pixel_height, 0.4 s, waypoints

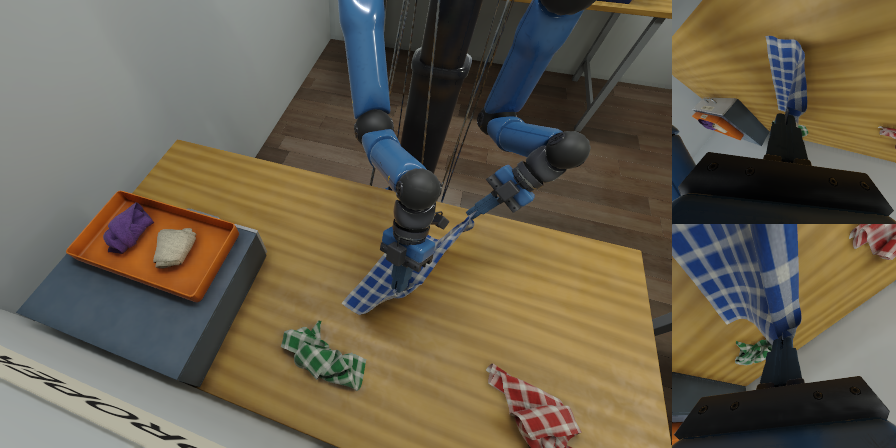R 110 671 272, -8 90 -44, 70 -26 -66, 2. L 307 671 452, -63 76 -15, 55 31 -77, 2. Base. Camera 885, -3 84 54, 100 4 0

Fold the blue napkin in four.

R407295191500500500501 L479223190499500489501 B500500500
